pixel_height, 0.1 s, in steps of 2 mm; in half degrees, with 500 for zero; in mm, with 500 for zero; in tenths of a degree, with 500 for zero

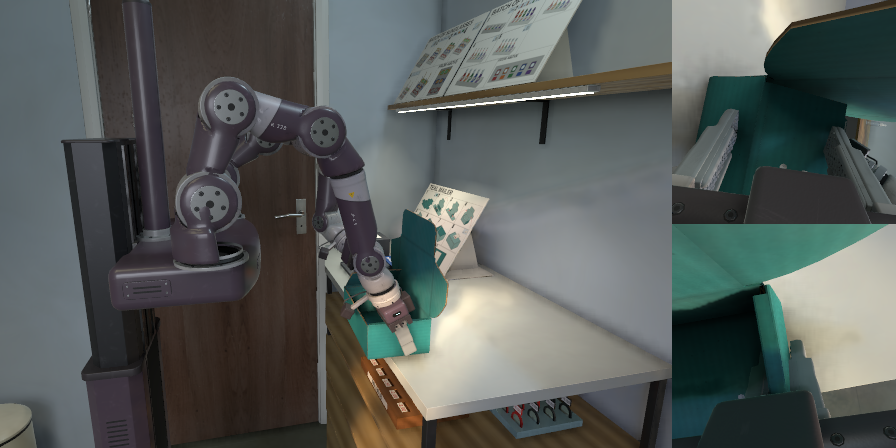R 153 461 857, 39 92 8, 20 0 -98, 13. L 112 376 1072, 63 54 -56, 14 -79 -60, 79. Base. Camera 1363, 0 22 98, 100 0 0

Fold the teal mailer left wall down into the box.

R406347448500499498491 L379280488522502507499 B500500500
